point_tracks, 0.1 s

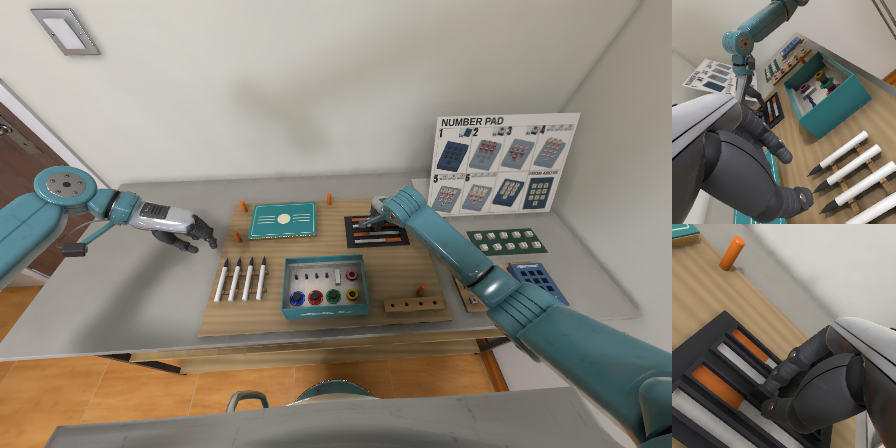R 123 4 710, 0 62 78, -6 -78 62, 3, tips 15 37 125, 24 55 126, 6 56 125. L -298 50 522, 20 59 78, -97 22 8, 17, tips 15 -25 125, 15 -70 125, 6 -43 74. Base. Camera 1392, 0 -62 -78
0: (381.7, 196.0, 0.617)
1: (376.4, 227.3, 0.703)
2: (375.1, 221.3, 0.718)
3: (0.015, 0.037, 0.125)
4: (0.024, 0.055, 0.126)
5: (0.006, 0.056, 0.125)
10: (159.3, 211.7, 0.428)
11: (193.9, 247.3, 0.523)
12: (209.2, 243.8, 0.521)
13: (0.015, -0.025, 0.125)
14: (0.015, -0.070, 0.125)
15: (0.006, -0.043, 0.074)
base: (0.000, 0.000, 0.000)

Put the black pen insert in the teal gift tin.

0: (381.7, 196.2, 0.617)
1: (376.3, 227.0, 0.705)
2: (375.2, 221.8, 0.717)
3: (0.016, 0.053, 0.119)
4: (0.022, 0.046, 0.122)
5: (0.006, 0.050, 0.122)
10: (159.4, 211.7, 0.428)
11: (193.9, 247.3, 0.523)
12: (209.2, 243.7, 0.521)
13: (0.015, -0.025, 0.124)
14: (0.015, -0.069, 0.125)
